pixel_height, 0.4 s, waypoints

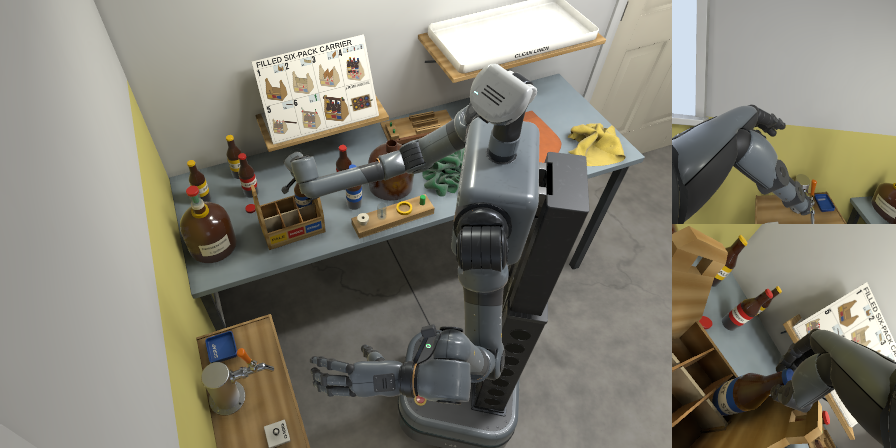R -205 1348 1331, 16 94 31, -55 -17 82, 19, tips 17 28 123, 25 63 124, 6 64 124, -14 43 56. L -47 1011 485, -57 55 61, 82 34 46, 96, tips 17 13 122, 29 -106 123, 6 -107 125, -18 -107 121. Base. Camera 1565, -4 77 63, 100 6 0

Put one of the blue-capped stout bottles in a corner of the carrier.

R299179197499500500485t502528489i499485495m500488495r500500500 L341357554500500500500 B500500500
